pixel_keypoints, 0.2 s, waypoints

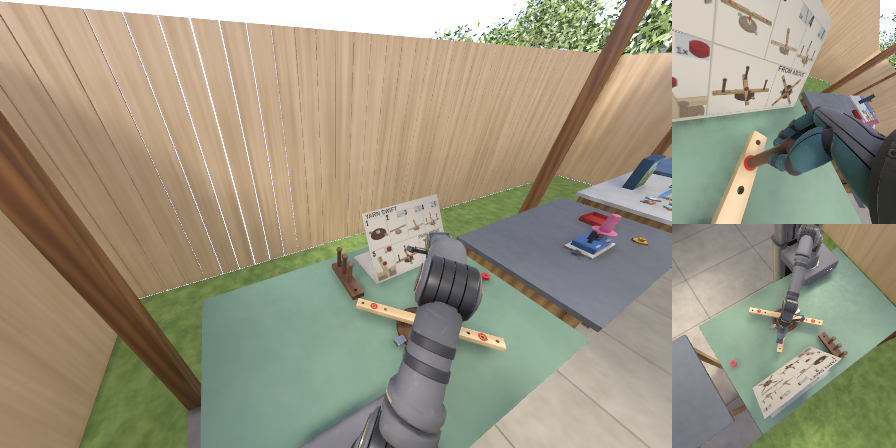R 347 162 833, 0 84 54, 56 -45 70, 11, tips 12 27 104, 18 49 105, 3 51 105. Base. Camera 727, 0 -84 -55

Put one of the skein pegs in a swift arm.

R600527503591567508592563498t501509498i500494498m500497499 B500500500
